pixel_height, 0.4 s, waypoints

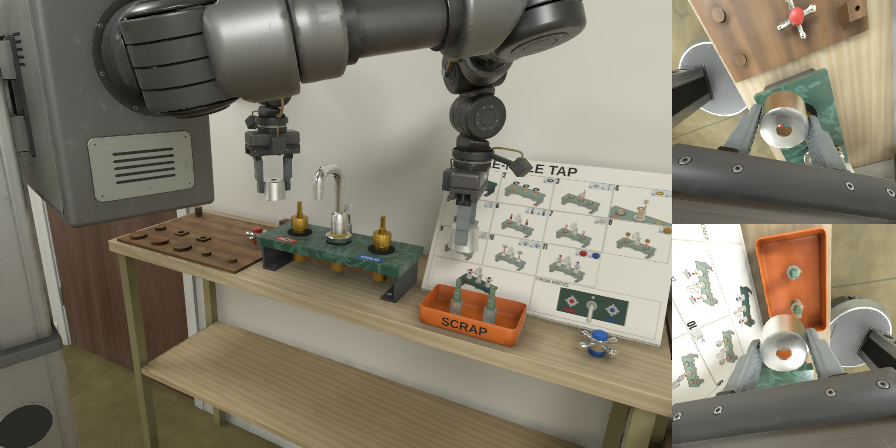R 236 284 817, 0 100 1, -42 1 -91, 50. L -135 258 1045, 0 100 0, 90 0 44, 51. Base. Camera 434, 0 31 95, 100 -1 0

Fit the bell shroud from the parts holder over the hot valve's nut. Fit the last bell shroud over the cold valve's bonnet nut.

R395195193500492500490 L297173207499492500490 B500500500
